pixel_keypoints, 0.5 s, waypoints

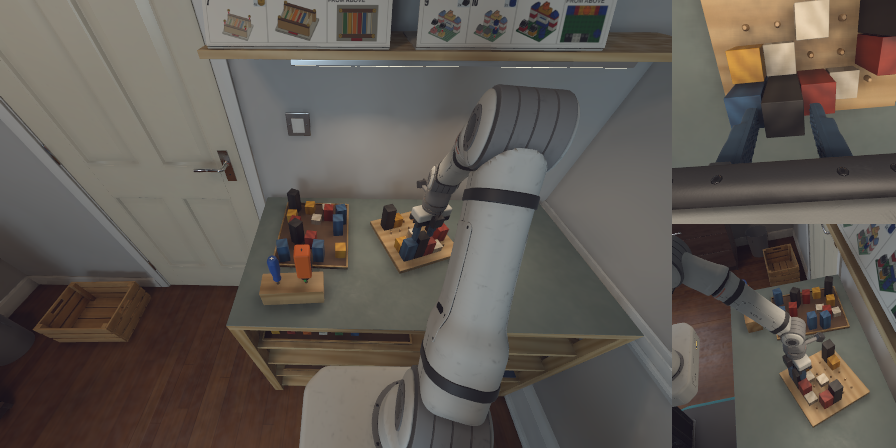R 285 35 839, 0 68 73, 95 -23 22, 47. Base. Camera 755, 0 -69 -72

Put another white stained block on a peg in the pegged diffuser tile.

R577447479560495478577486484 B500500500
